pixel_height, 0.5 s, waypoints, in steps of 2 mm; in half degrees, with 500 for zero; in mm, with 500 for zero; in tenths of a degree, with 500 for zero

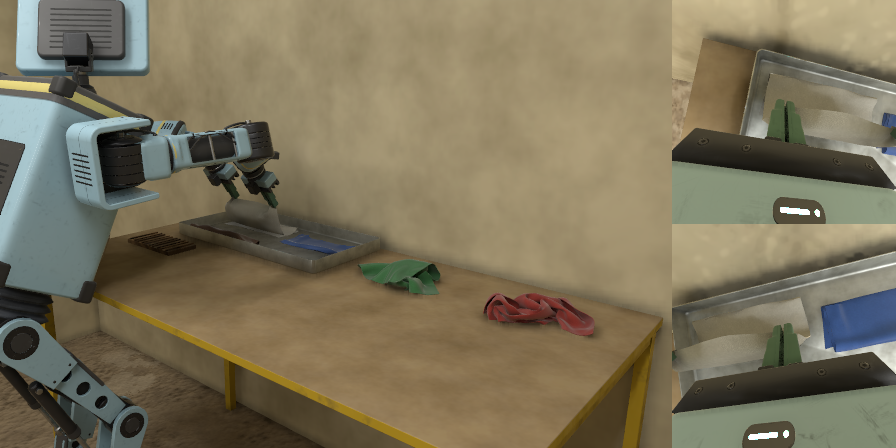R -197 455 1966, 36 83 42, 76 0 -65, 3. L -338 455 2088, 36 83 42, 76 0 -65, 2. Base. Camera 1366, 0 26 97, 100 -1 0

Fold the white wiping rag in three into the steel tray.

R267212441496500504502 L228203441496500503498
